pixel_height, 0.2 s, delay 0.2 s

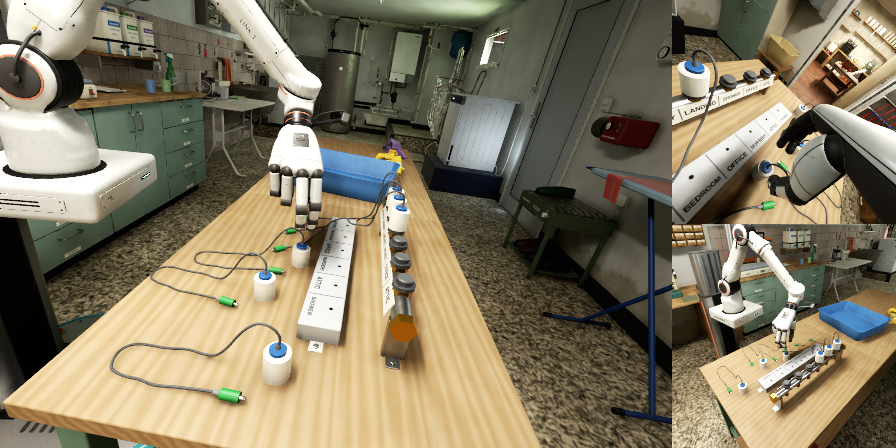R -36 296 674, 1 100 0, 15 0 -99, 52, tips 21 30 176, 34 103 178, 9 103 177, -14 57 93, -30 56 84. Base. Camera 421, 5 42 91, 99 -12 0

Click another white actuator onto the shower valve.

R303222105500500500496t501505499i499497499m500498500r500500499l500500499 B500500500
